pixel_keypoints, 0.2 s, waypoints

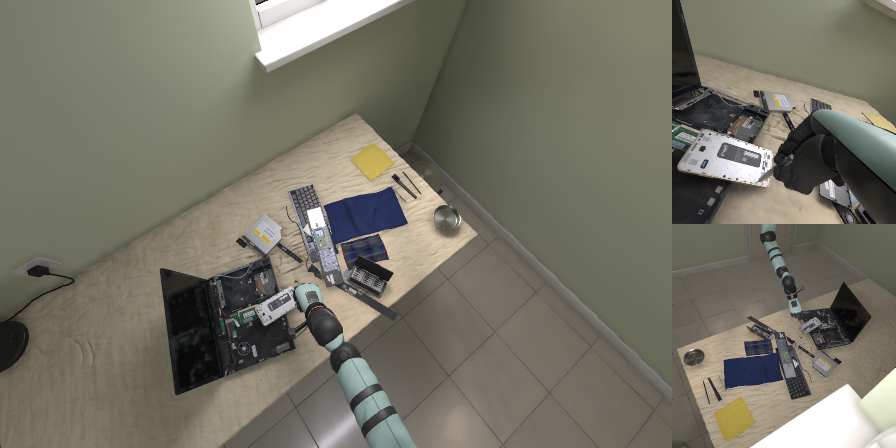R -125 255 884, -29 41 87, -27 -90 33, 0, tips 15 39 123, 21 54 125, 5 51 124, -12 43 55, -28 40 51. Base. Camera 1777, 0 -38 -93

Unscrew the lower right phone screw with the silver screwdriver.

R469604503462618502461609502t501514495i499489495m500497499r500499501l500500500
